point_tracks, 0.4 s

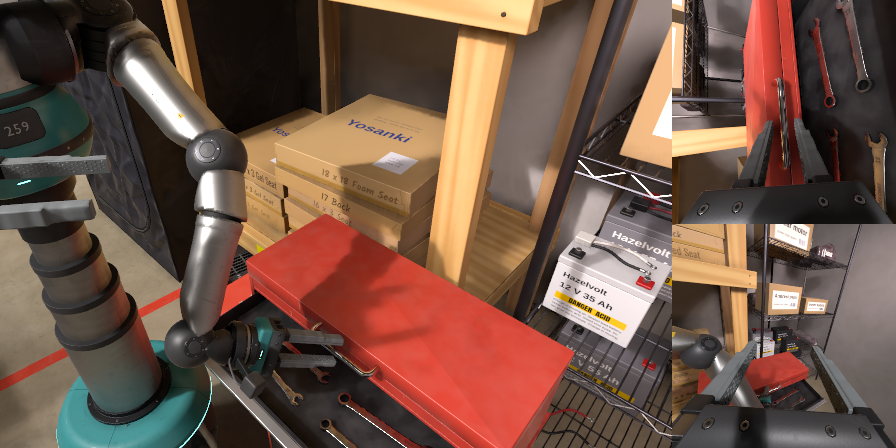R -244 -38 448, 97 -9 22, 24 56 -79, 80. L -7 208 746, 87 18 46, -32 92 25, 30. Camera 1376, -1 -81 -59
0: (-52.8, 194.3, 0.422)
1: (97.2, 161.9, 0.488)
2: (77.1, 212.0, 0.409)
10: (261.6, 345.7, 0.691)
11: (325.9, 362.2, 0.752)
12: (335.4, 336.6, 0.740)

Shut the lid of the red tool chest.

10: (245.6, 343.8, 0.677)
11: (312.0, 360.8, 0.739)
12: (321.6, 334.9, 0.727)
